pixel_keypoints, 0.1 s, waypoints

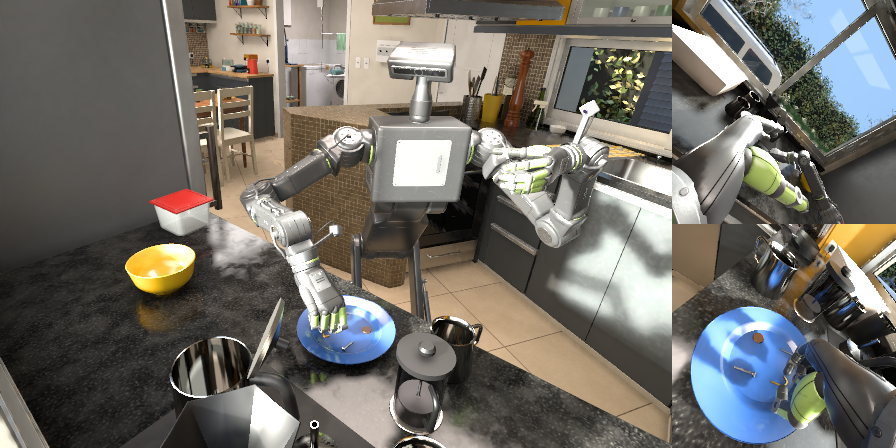R -20 219 823, -6 88 48, 64 40 -65, 6, tips 17 31 106, 18 62 108, 6 44 74, -10 40 66, -21 39 60. L 338 -129 787, -98 -6 19, 19 -48 86, 96, tips 15 12 123, 21 -106 124, 4 -106 125, -13 -107 122, -28 -104 102. Camera 584, 3 -89 -45

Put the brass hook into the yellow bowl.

R492589508484650510494663505t501499500i499500500m501500500r500500500l500500500 L728407500659390500669419500
